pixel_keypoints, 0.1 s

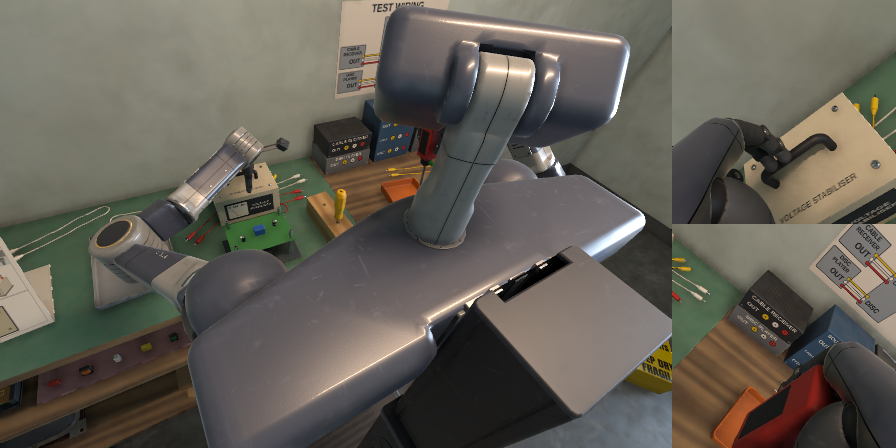R 241 -215 862, -8 68 73, -49 -66 57, 36, tips 15 13 124, 20 64 127, 4 64 126, -12 55 122, -28 56 109. L -263 -132 943, -12 61 79, 43 75 -51, 70, tips 15 -5 125, 24 -89 126, 6 -90 126, -10 -41 66, -21 -39 60. Base. Camera 789, 8 -68 -73

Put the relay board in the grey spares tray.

R604311500595382505585371495t503536491i500477492m501486493r500499500 L407398460415462465408436458t500489500i500511500m500512500r500500500l500500500 B500500500
